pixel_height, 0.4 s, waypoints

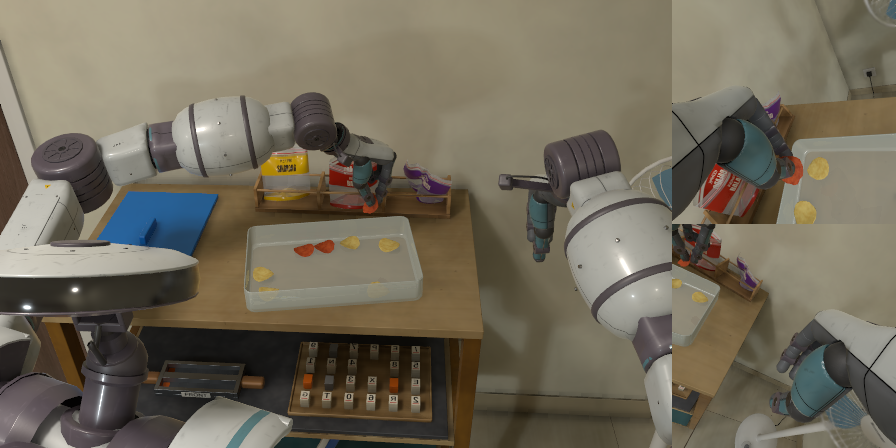R 318 719 945, 0 100 0, 18 0 98, 31, tips 22 32 153, 30 84 155, 6 83 154. L 51 801 1231, 5 100 7, -82 8 -56, 0, tips 22 -46 153, 25 -64 155, 9 -55 83. Camera 947, -2 58 82, 100 4 0

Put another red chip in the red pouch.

R538241228500500500501t500500500i500500500m500500500 L364162190517454485500t501495498i501505498m500500500
